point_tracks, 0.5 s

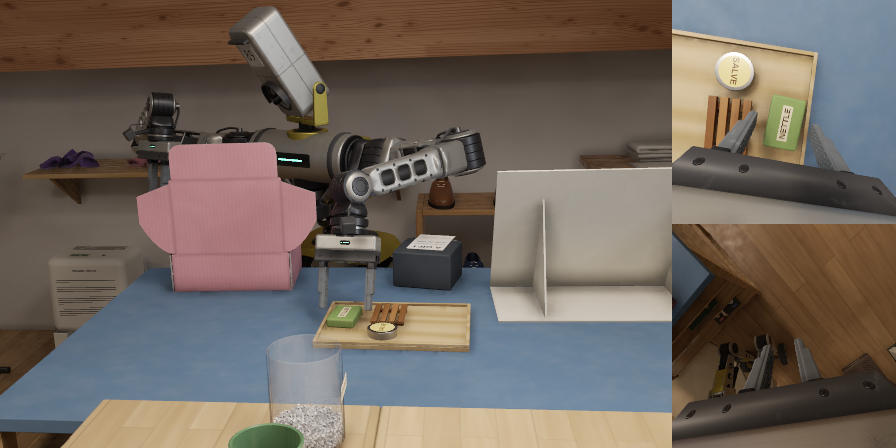R -444 -87 2060, -6 99 12, -80 -12 58, 30. L 17 141 1476, -5 99 -10, -96 -2 26, 72. Base. Camera 537, -4 -97 -24
0: (159.3, 139.9, 2.047)
1: (164.4, 189.0, 2.046)
2: (150.8, 187.2, 2.075)
10: (347.7, 235.3, 1.488)
11: (320.0, 300.8, 1.488)
12: (369.7, 303.1, 1.464)
base: (0.000, 0.000, 0.000)

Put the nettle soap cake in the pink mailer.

0: (159.3, 139.9, 2.047)
1: (164.3, 189.0, 2.046)
2: (150.8, 187.1, 2.075)
10: (347.6, 241.4, 1.491)
11: (329.4, 307.2, 1.487)
12: (359.6, 308.7, 1.472)
